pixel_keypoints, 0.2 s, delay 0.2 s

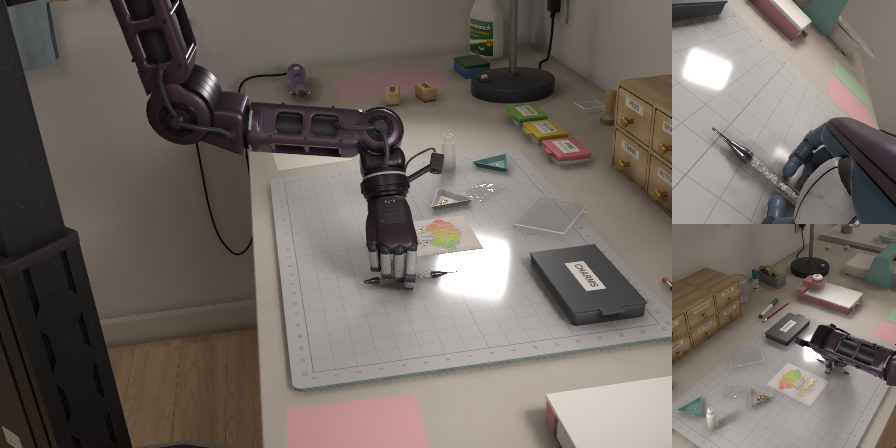R 92 78 1046, 9 89 44, 7 43 -90, 10, tips 14 23 90, 15 56 91, 5 36 62, -8 34 55, -18 33 50. Camera 544, -8 -89 -44

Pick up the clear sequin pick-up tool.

R563465501565580498569593504t500505500i500495500m499500500r500500500l500499500
